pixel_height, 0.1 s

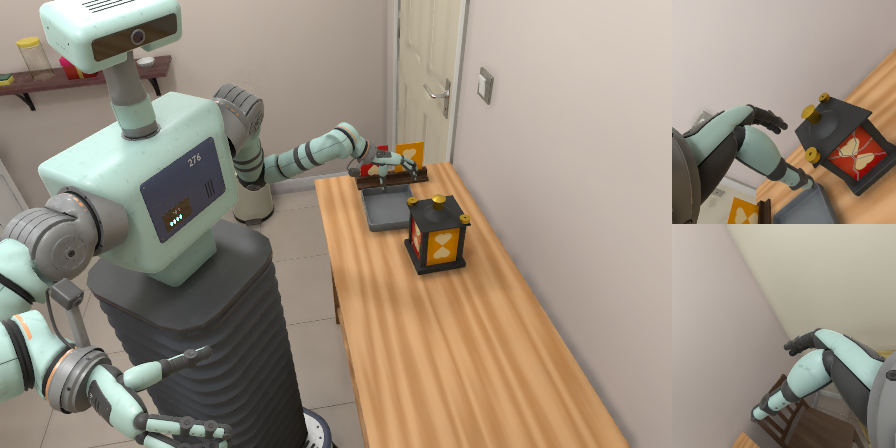R -151 427 268, 90 26 35, 36 0 -93, 81, tips 13 -10 103, 18 89 104, 3 90 105. L 126 758 1095, 30 95 5, -95 30 -10, 72, tips 13 4 105, 20 -79 106, 5 -83 105. Base. Camera 1008, -4 63 77, 100 6 0

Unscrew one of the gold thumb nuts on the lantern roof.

R210389582500500500500 L401181245502537502479t500488500i500510500m500512500 B500500500
